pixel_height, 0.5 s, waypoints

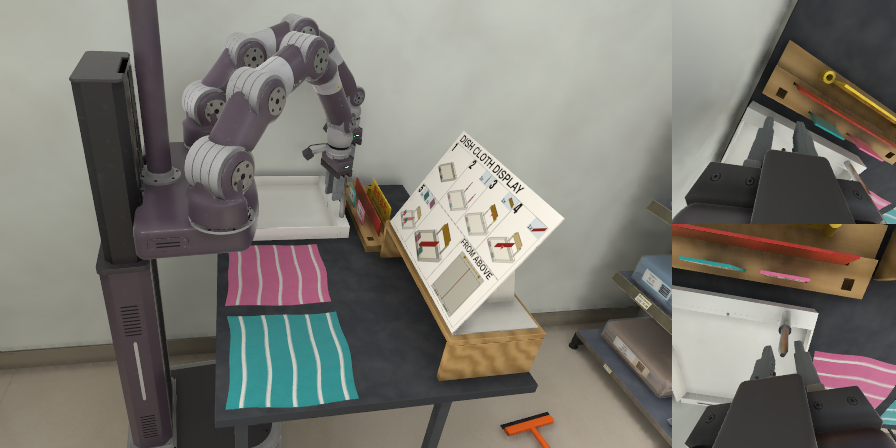R 53 642 1232, -1 100 5, 51 5 -86, 30. L 91 641 1463, 1 100 1, 52 0 -86, 30. Base. Camera 767, 5 52 85, 100 -9 0

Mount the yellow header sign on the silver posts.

R327194138511437497500 L365165133499436499500 B500500500
